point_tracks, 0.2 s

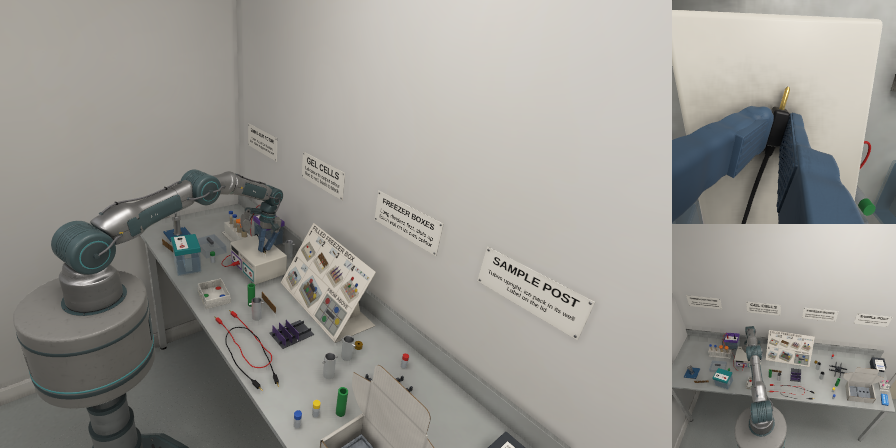R -326 109 1832, -21 93 30, -90 -6 -44, 11. Base. Camera 1920, 8 -89 -45
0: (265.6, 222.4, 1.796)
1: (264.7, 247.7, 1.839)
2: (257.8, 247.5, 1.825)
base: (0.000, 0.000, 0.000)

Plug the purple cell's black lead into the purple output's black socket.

0: (265.5, 219.1, 1.789)
1: (263.5, 244.6, 1.830)
2: (259.1, 244.4, 1.821)
